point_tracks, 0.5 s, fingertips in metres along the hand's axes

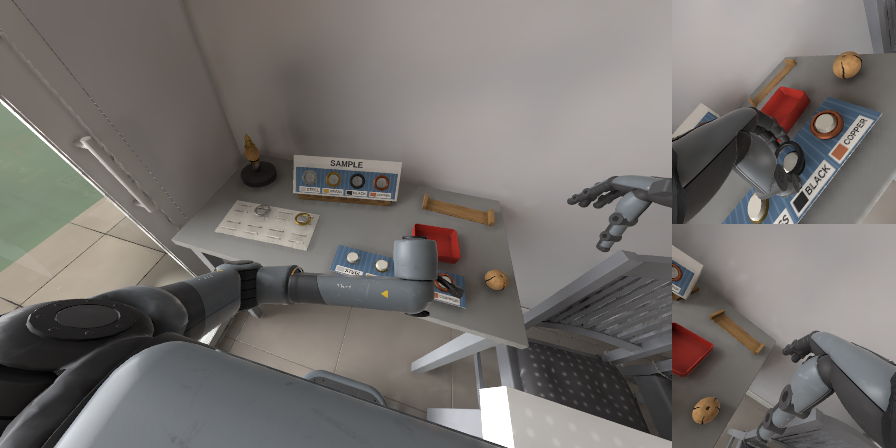R 509 -6 445, -1 63 77, 29 -74 61, 96, tips 17 -13 122, 29 106 123, 6 107 124, -18 107 121. L 213 121 598, 0 63 78, -56 64 -52, 49, tips 17 -13 123, 26 -78 124, 6 -78 125, -13 -41 59. Base. Camera 594, 0 -63 -78
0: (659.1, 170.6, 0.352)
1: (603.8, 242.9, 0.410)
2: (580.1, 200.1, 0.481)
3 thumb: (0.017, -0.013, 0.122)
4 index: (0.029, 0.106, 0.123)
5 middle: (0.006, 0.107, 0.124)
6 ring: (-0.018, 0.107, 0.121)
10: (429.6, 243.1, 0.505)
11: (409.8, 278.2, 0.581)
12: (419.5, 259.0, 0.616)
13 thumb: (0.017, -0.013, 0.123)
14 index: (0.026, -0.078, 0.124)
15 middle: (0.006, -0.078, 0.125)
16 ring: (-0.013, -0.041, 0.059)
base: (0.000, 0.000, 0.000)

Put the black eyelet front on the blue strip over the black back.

0: (658.9, 170.6, 0.352)
1: (603.6, 242.9, 0.410)
2: (580.0, 200.1, 0.480)
3 thumb: (0.017, -0.014, 0.122)
4 index: (0.030, 0.106, 0.123)
10: (427.2, 246.0, 0.516)
11: (407.8, 280.7, 0.591)
12: (418.0, 260.6, 0.628)
13 thumb: (0.017, -0.011, 0.123)
14 index: (0.026, -0.080, 0.125)
15 middle: (0.006, -0.079, 0.125)
